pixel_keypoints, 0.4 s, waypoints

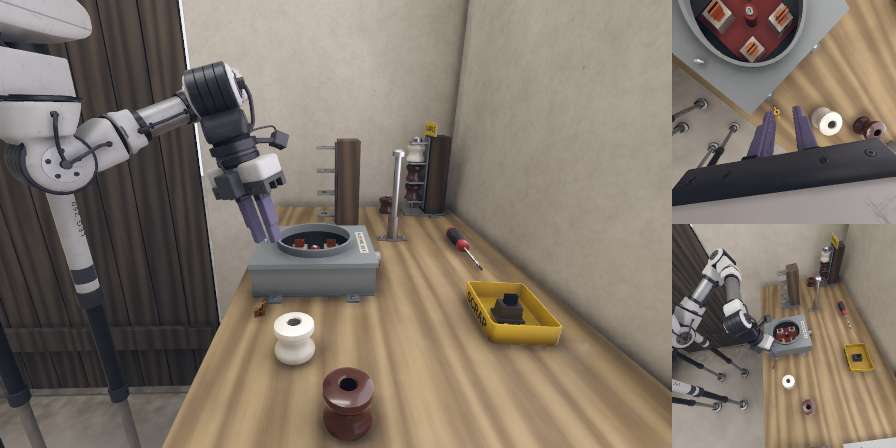R -113 16 540, 26 90 34, 85 -5 -53, 24. Base. Camera 330, 1 -94 -33

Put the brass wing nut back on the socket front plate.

R418495515409597493435599532 B500500500
